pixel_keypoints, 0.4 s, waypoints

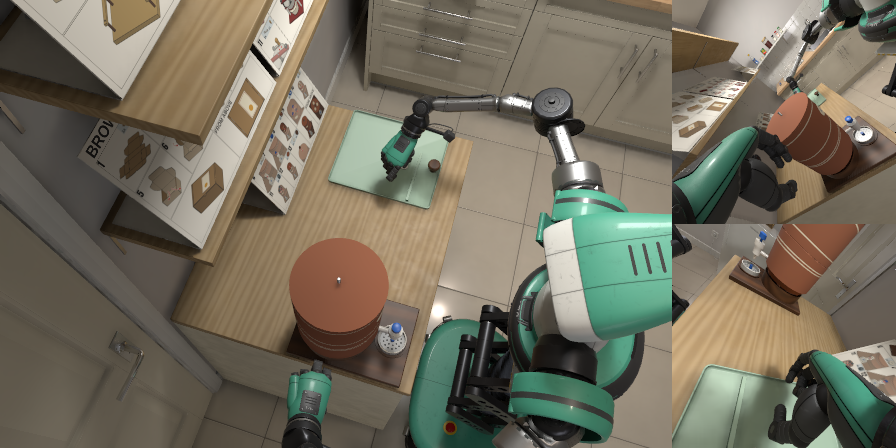R 183 -151 1712, 0 44 90, -64 69 -34, 19, tips 17 23 107, 17 71 108, 6 43 74, -10 40 66, -22 40 59. L -41 320 1142, -11 15 98, -24 95 -17, 24, tips 15 -27 124, 23 -67 125, 6 -66 125, -10 -40 66, -22 -40 59. Base. Camera 1556, 0 -43 -90

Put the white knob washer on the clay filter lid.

R570377550570401548562418546t500500500i500500500m500500499r500500500l500500500 L483755500475757501481727500t500499500i500500500m500500500r500500500l501500499 B500500500
